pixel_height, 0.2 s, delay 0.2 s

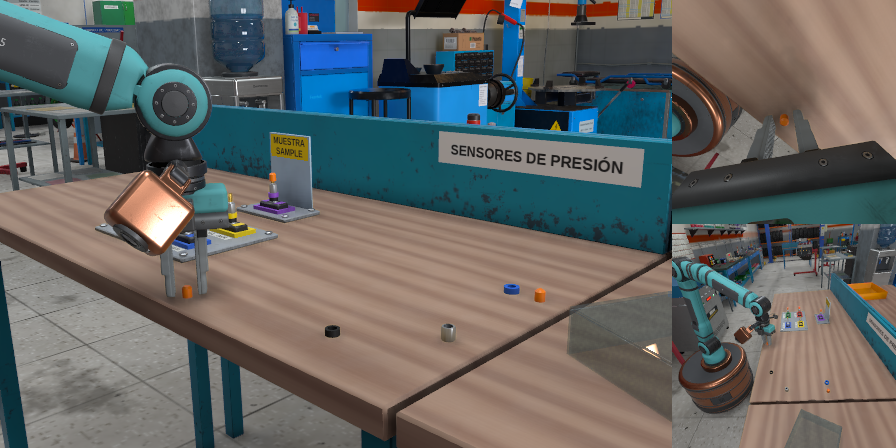R -191 280 807, 0 100 0, 98 0 21, 27. Camera 296, -1 25 97, 100 2 0

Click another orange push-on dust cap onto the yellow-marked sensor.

R185283016500500500473
